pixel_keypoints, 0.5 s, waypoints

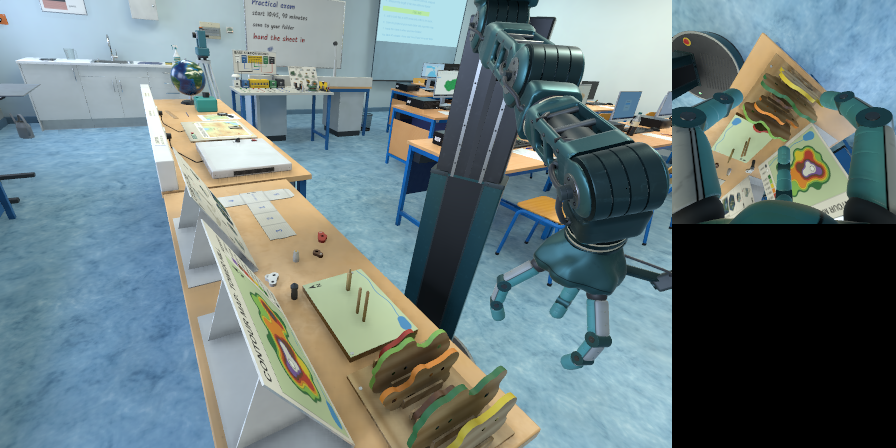R 295 146 471, -13 87 48, -78 21 -59, 99, tips 0 -62 153, 48 28 153, -48 28 153. Base. Camera 1407, 7 -87 -49

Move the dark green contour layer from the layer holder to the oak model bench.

R730577514708668469668680554t500515500i480489500m520489500 B500500500
